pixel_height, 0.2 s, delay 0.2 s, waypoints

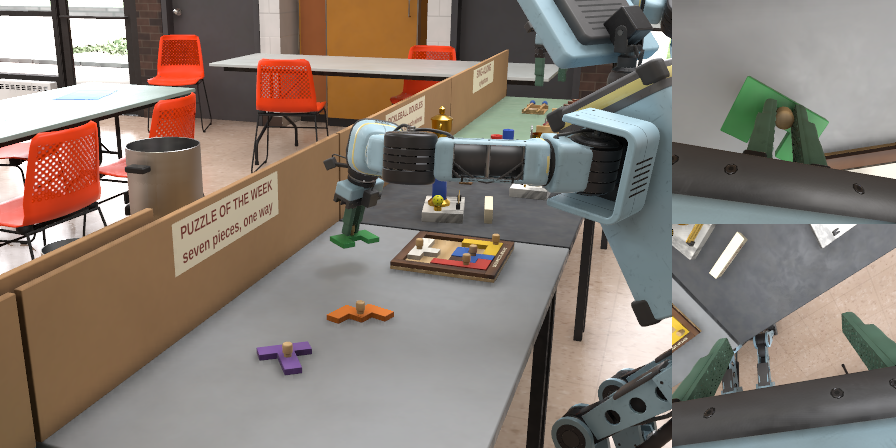R 568 292 2156, 0 100 0, 68 0 73, 110. L 30 573 1752, -19 97 17, 68 0 73, 16. Base. Camera 661, 0 31 95, 100 1 0

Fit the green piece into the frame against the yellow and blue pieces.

R550078369 L399224088500543499484 B500500500
